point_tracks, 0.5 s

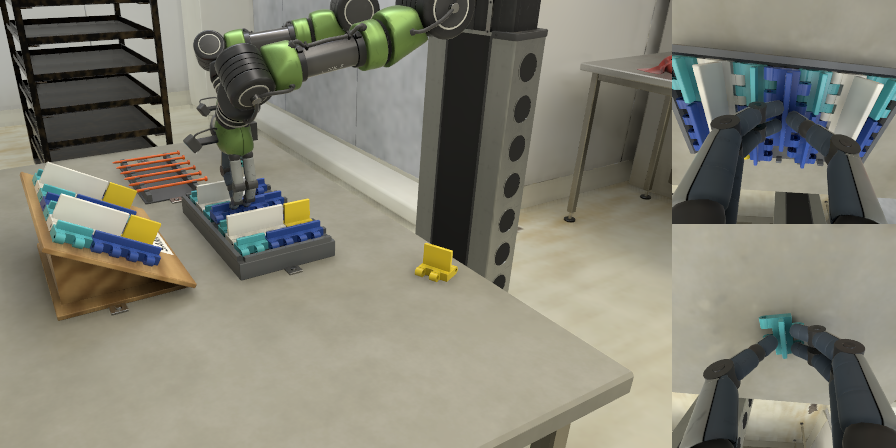R -237 -169 1420, -1 90 43, -69 -32 65, 13, tips 0 -16 145, 12 15 146, -12 15 146. L -172 -45 1056, 0 91 42, -50 -36 78, 2, tips 0 11 144, 12 -9 146, -12 -9 146. Base. Camera 482, 1 -91 -42
0: (231.1, 101.0, 1.368)
1: (238.6, 153.0, 1.409)
2: (230.5, 149.6, 1.431)
3: (0.000, -0.016, 0.145)
4: (0.012, 0.015, 0.146)
5: (-0.012, 0.015, 0.146)
10: (231.8, 131.1, 1.005)
11: (234.4, 195.4, 1.064)
12: (239.2, 199.6, 1.047)
13: (0.000, 0.011, 0.144)
14: (0.012, -0.009, 0.146)
15: (-0.012, -0.009, 0.146)
base: (0.000, 0.000, 0.000)

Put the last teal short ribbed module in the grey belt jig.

0: (231.6, 102.4, 1.369)
1: (237.7, 153.7, 1.414)
2: (232.2, 151.4, 1.429)
3: (0.000, -0.008, 0.145)
4: (0.012, 0.014, 0.146)
5: (-0.012, 0.007, 0.146)
10: (232.4, 139.5, 1.011)
11: (235.2, 203.2, 1.069)
12: (239.5, 207.1, 1.054)
13: (0.000, 0.006, 0.142)
14: (0.012, -0.004, 0.144)
15: (-0.012, -0.004, 0.144)
